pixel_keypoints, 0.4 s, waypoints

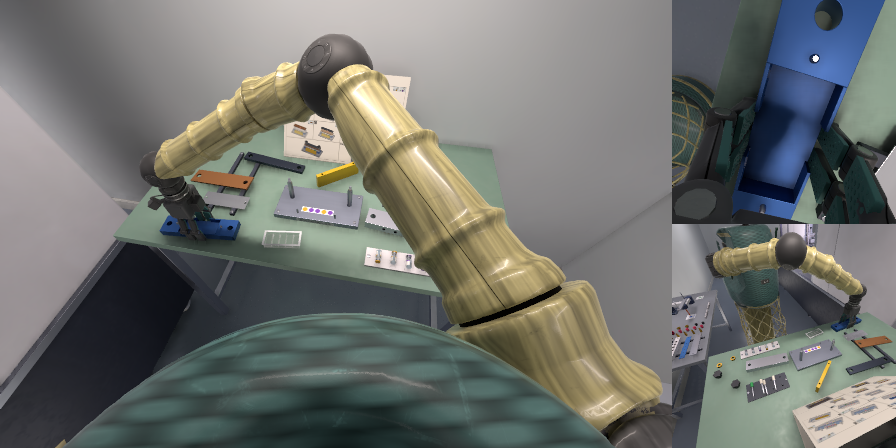R -413 8 832, 0 59 80, 9 -80 59, 60. Base. Head -3 54. Camera 695, 0 -59 -81

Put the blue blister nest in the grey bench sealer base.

R345458484359512489368484483
